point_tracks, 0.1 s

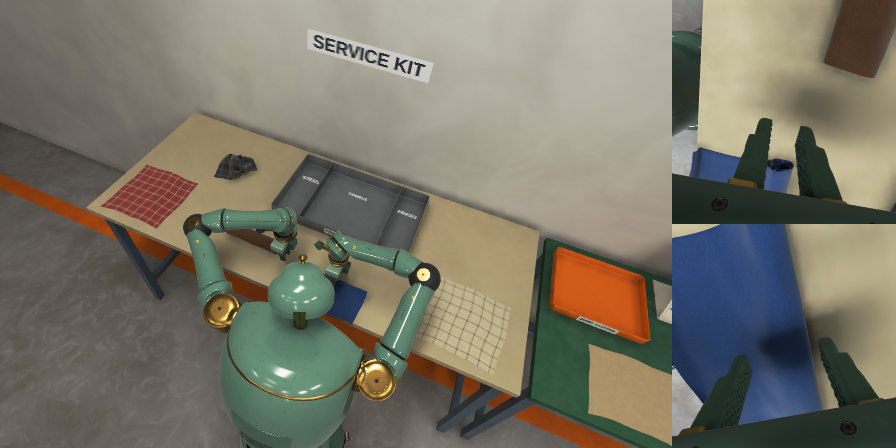R 0 198 1414, -6 62 78, 40 -70 59, 60. L -189 114 1426, -7 61 79, 41 -70 58, 22. Base. Camera 1287, 7 -62 -78
0: (337.2, 258.8, 1.320)
1: (330.5, 285.4, 1.390)
2: (339.2, 268.4, 1.437)
10: (282.9, 234.6, 1.331)
11: (286.8, 249.4, 1.438)
12: (281.3, 258.0, 1.413)
base: (0.000, 0.000, 0.000)

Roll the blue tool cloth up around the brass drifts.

0: (337.2, 259.8, 1.329)
1: (330.7, 286.0, 1.399)
2: (339.1, 269.6, 1.445)
10: (282.9, 234.7, 1.331)
11: (286.8, 249.4, 1.438)
12: (281.3, 258.0, 1.414)
